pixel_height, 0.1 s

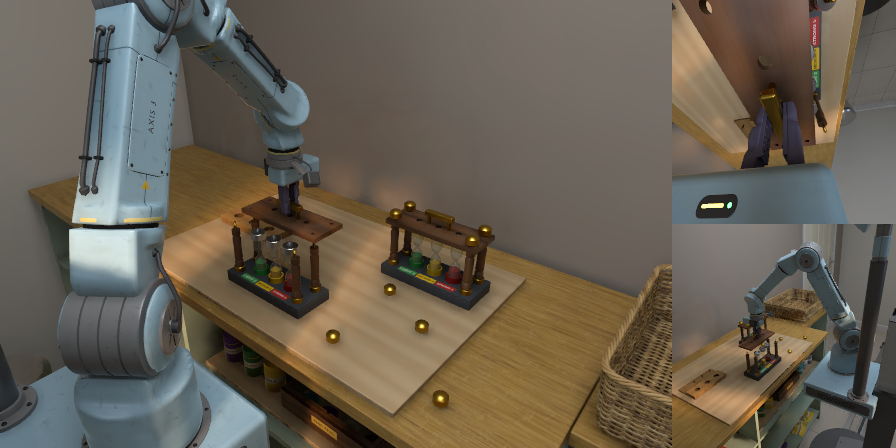R -99 413 894, 0 100 -1, -66 0 -75, 13. Base. Camera 614, 0 45 89, 100 1 0

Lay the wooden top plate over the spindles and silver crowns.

R272211197500500501487 B500500500
